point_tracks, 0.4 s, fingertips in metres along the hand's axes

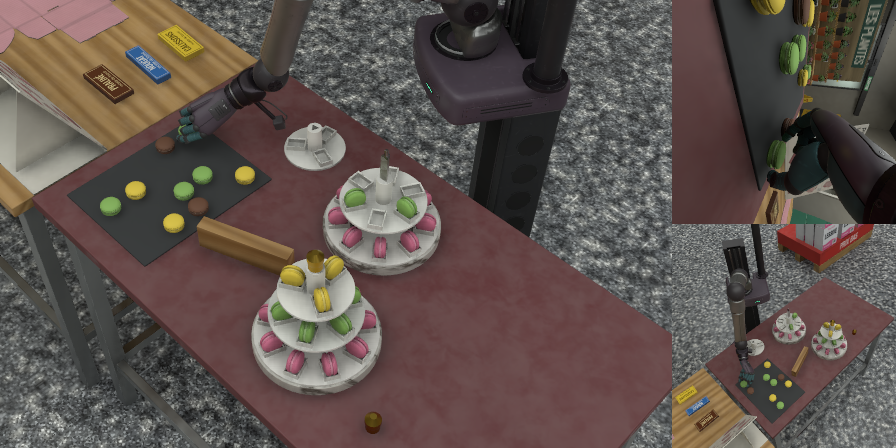R -324 -210 2055, -65 11 75, -53 64 -55, 31, tips 15 15 125, 15 78 125, 6 44 74, -10 40 66, -22 39 60. Base. Camera 1439, 1 -66 -75
0: (219.0, 117.5, 1.964)
1: (196.0, 121.6, 2.069)
2: (181.8, 135.0, 2.041)
3 thumb: (0.015, 0.015, 0.125)
4 index: (0.015, 0.078, 0.125)
5 middle: (0.006, 0.044, 0.074)
6 ring: (-0.010, 0.040, 0.066)
7 little: (-0.022, 0.039, 0.060)
base: (0.000, 0.000, 0.000)

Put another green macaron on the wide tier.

0: (219.0, 118.6, 1.967)
1: (195.4, 123.2, 2.070)
2: (182.5, 135.3, 2.044)
3 thumb: (0.015, 0.020, 0.125)
4 index: (0.015, 0.073, 0.125)
6 ring: (-0.010, 0.041, 0.065)
